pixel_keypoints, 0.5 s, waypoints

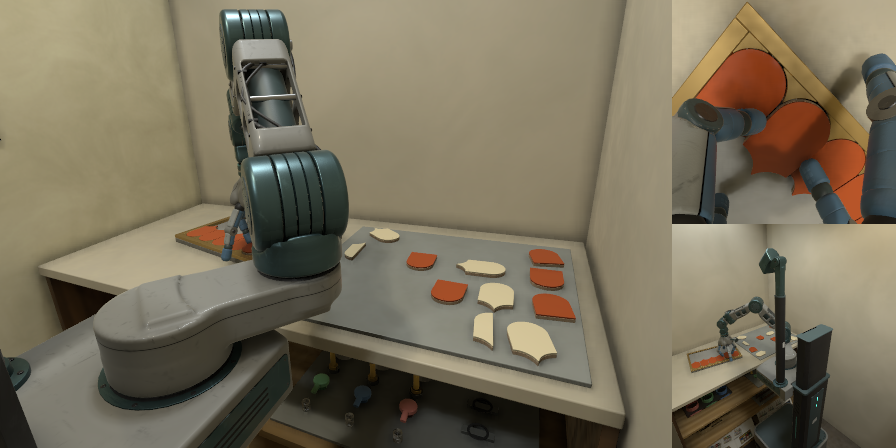R -182 40 951, 5 94 34, -78 -18 59, 51, tips 0 -35 157, 97 0 156, 0 35 157, -97 0 156. Base. Camera 379, -5 -94 -33

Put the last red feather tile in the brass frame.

R418451500436529496412518504t500493500i513500493m500507500r487500493 B500500500
